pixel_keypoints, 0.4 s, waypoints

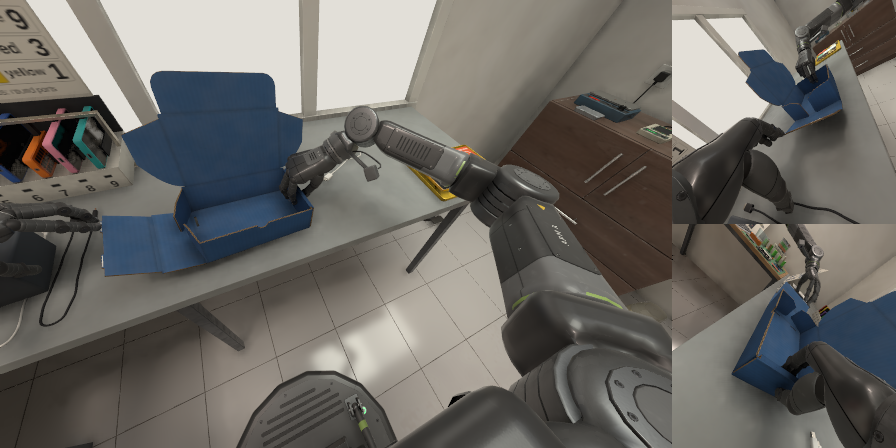R -95 -66 554, -35 54 77, -86 14 -49, 3, tips 13 38 124, 23 55 126, 7 57 125, -10 43 56, -22 42 51. L -454 45 372, 13 34 93, -59 78 -20, 93, tips -2 3 121, 21 -103 125, 2 -106 126, -10 -99 123, -28 -103 103. Base. Head -24 40. Camera 447, 10 -61 -79

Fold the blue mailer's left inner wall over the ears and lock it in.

R469405494464459497458460505t505524490i497486494m499487494r500499500l500500500 L119503502201578503254501500t499500500i500499499m500501500r500500500l500500500 B500500500
